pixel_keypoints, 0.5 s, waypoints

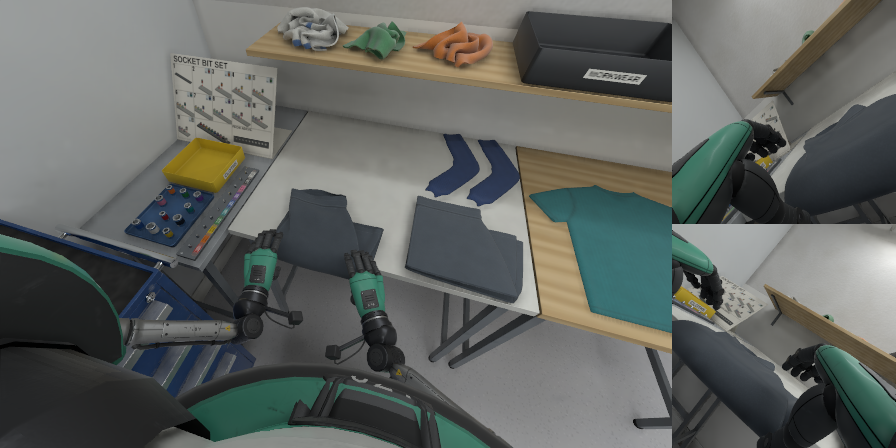R 41 129 700, -15 -19 97, -14 -97 -21, 85, tips 15 -4 124, 21 97 125, 4 97 125, -13 97 122, -28 97 106. L -156 77 728, 6 -20 98, -5 98 21, 82, tips 15 2 124, 21 -96 126, 4 -96 126, -12 -96 122, -27 -93 108. Base. Head 15 52. Camera 1462, 0 -61 -79

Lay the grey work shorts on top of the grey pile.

R521614570512598563509546536t500498500i500502500m500502500r500502500l500502499 L431573556444566551442513530t500501500i500500500m500499500r500499500l499495498 B500500500 E501500
